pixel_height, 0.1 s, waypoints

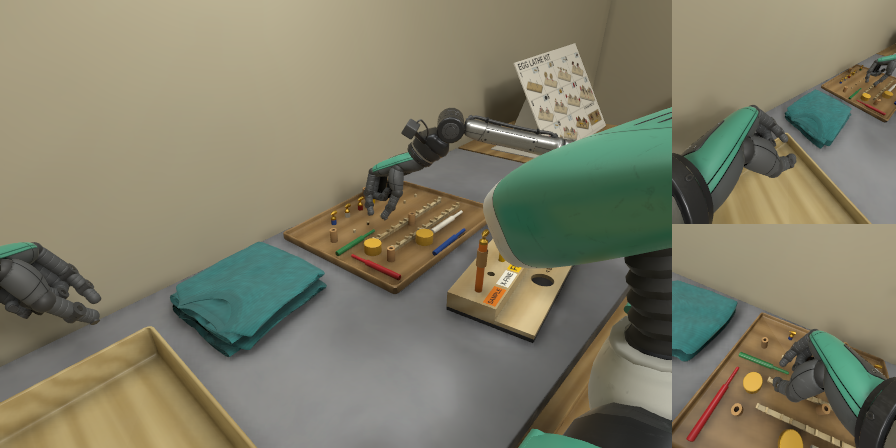R 59 414 800, -27 91 -30, -73 1 68, 9, tips 15 30 124, 15 64 126, 6 43 74, -10 40 66, -21 39 60. L -306 298 390, 53 82 23, 39 1 -92, 11, tips 15 -28 125, 15 -65 125, 6 -44 74, -10 -40 66, -22 -39 60. Base. Camera 489, -3 48 88, 100 7 0

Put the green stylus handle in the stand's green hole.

R356222052494500506500t500501500i500500500m500500500r500500500l500500500 L088303191499499501499t500500500i500500501m500500500r500500500l500500500 B501501500
